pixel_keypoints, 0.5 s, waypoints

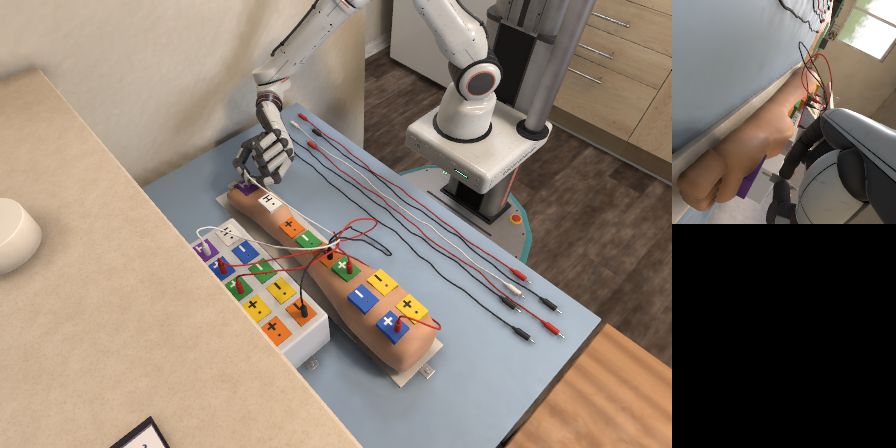R -213 -104 1052, -61 75 -27, 78 50 -38, 0, tips 27 53 155, 27 78 157, 9 64 88, -15 62 78, -32 60 71. Base. Camera 860, -3 -62 -79

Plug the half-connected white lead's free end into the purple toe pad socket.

R442385510405433507413440503t502509496i501492496m500500501r500499501l500501500 B500500500
